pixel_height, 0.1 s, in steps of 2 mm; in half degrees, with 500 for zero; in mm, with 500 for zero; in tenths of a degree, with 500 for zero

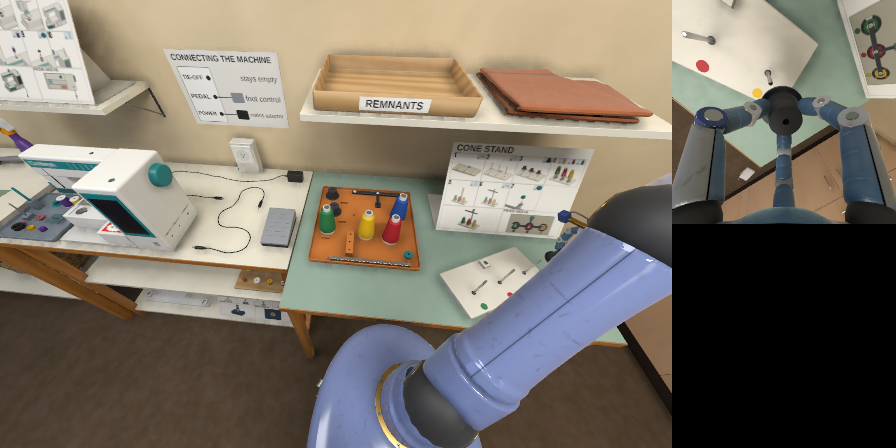R 606 532 336, 2 98 20, 93 -9 36, 33, tips 0 -24 146, 22 12 146, -20 12 146. Base. Camera 1470, 0 77 64, 100 0 0

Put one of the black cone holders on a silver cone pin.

R561254469499500500485t500505498i492496497m508497497 B500500500
